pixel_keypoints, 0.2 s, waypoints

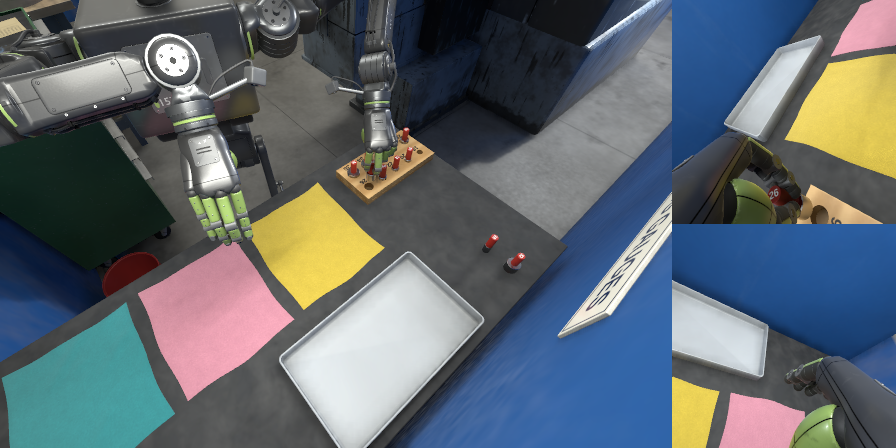R -166 -29 543, 1 56 83, 34 78 -53, 96, tips 15 -12 123, 21 106 124, 4 106 125, -13 107 122, -28 104 102. L 88 -149 817, 2 60 80, -9 -80 60, 4, tips 15 -37 124, 24 -52 125, 5 -61 125, -10 -43 56, -22 -42 51. Base. Camera 705, -1 -56 -83

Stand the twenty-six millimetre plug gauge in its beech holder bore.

R380397500397437500409515500 L537362519532416514534422520t502483493i497506498m500512494r500500499l500500500 B500500500
